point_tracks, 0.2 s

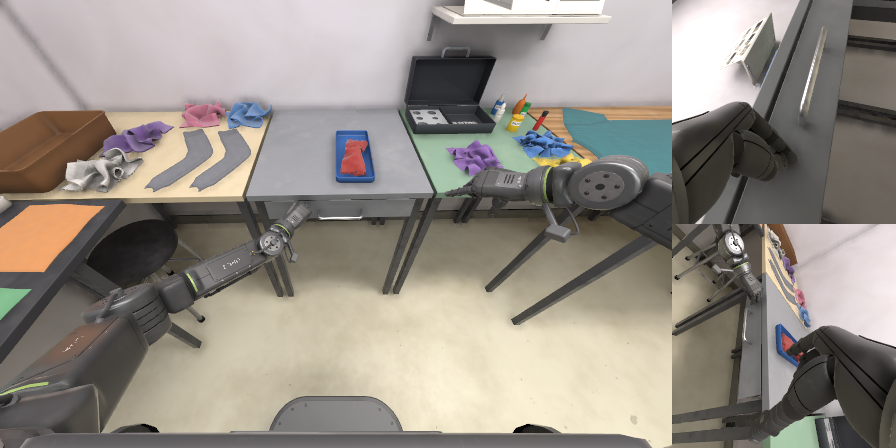R 288 -44 511, 0 28 96, -87 -47 13, 60, tips 13 -10 103, 13 88 104, 5 37 62, -9 34 55, -18 33 50. L -101 -41 773, 0 -25 97, -71 69 18, 0, tips 8 -46 97, 15 -36 103, 5 -37 55, -8 -35 49, -18 -34 45. Base. Head 0 49. Camera 1268, 0 -66 -75
0: (508.0, 176.1, 0.395)
1: (486.6, 211.0, 0.505)
2: (451.2, 193.9, 0.516)
3: (0.013, -0.010, 0.103)
4: (0.013, 0.088, 0.104)
5: (0.005, 0.037, 0.062)
6: (-0.009, 0.034, 0.055)
7: (-0.018, 0.033, 0.050)
10: (298.5, 219.1, 0.656)
11: (301.8, 212.4, 0.774)
12: (306.0, 208.2, 0.771)
13: (0.008, -0.046, 0.097)
14: (0.015, -0.036, 0.103)
15: (0.005, -0.037, 0.055)
16: (-0.008, -0.035, 0.049)
17: (-0.018, -0.034, 0.045)
base: (0.000, 0.000, 0.000)
head: (0.001, 0.852)

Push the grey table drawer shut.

0: (507.6, 176.0, 0.396)
1: (486.3, 210.8, 0.506)
2: (451.2, 193.8, 0.516)
4: (0.013, 0.090, 0.104)
6: (-0.009, 0.034, 0.054)
7: (-0.018, 0.033, 0.049)
10: (298.1, 218.1, 0.660)
11: (301.3, 211.7, 0.777)
12: (305.4, 207.4, 0.774)
13: (0.015, -0.070, 0.080)
14: (0.026, -0.006, 0.076)
15: (0.006, -0.038, 0.054)
16: (-0.009, -0.036, 0.048)
17: (-0.017, -0.034, 0.045)
base: (0.000, 0.000, 0.001)
